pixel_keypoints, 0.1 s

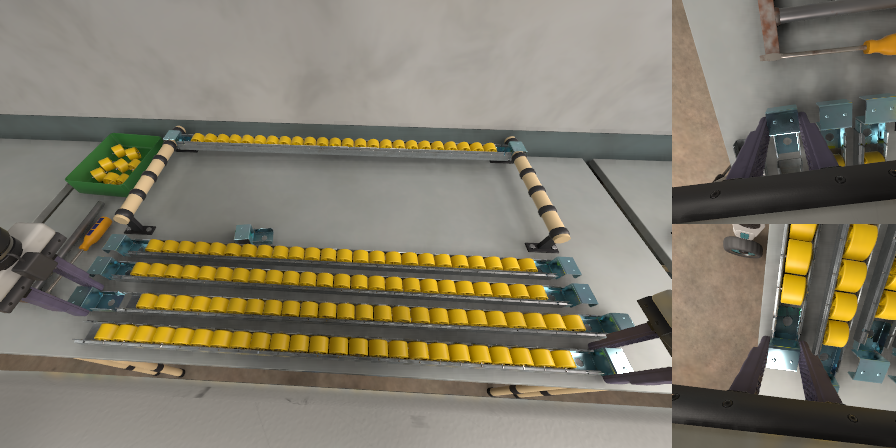R 466 236 450, 0 58 81, 6 -81 58, 40. L -488 145 513, 0 58 81, 4 -81 58, 40. Base. Head 3 54. Camera 524, 0 -58 -81

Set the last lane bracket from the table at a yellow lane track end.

R843683500777728507761680494 L192569503262584509240636497 B500500500 E501500
